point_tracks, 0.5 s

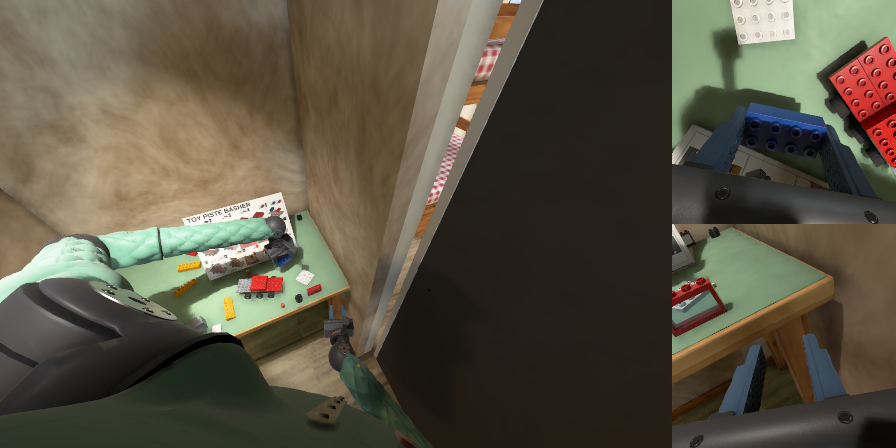R 3 355 941, -8 -44 90, 100 -1 8, 35. L -234 158 995, 0 70 72, -75 48 -46, 63. Base. Head 25 45. Camera 912, 0 -70 -71
0: (338.1, 332.6, 0.834)
1: (329.1, 307.8, 0.939)
2: (342.1, 307.3, 0.943)
10: (277.4, 241.2, 0.909)
11: (274.3, 263.7, 0.976)
12: (290.2, 253.4, 1.014)
base: (0.000, 0.000, 0.000)
head: (0.437, 0.786)

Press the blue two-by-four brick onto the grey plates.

0: (338.2, 332.5, 0.834)
1: (329.2, 307.7, 0.939)
2: (342.1, 307.3, 0.944)
10: (242.7, 254.4, 0.847)
11: (247.4, 279.4, 0.907)
12: (254.4, 264.4, 0.958)
head: (0.434, 0.785)
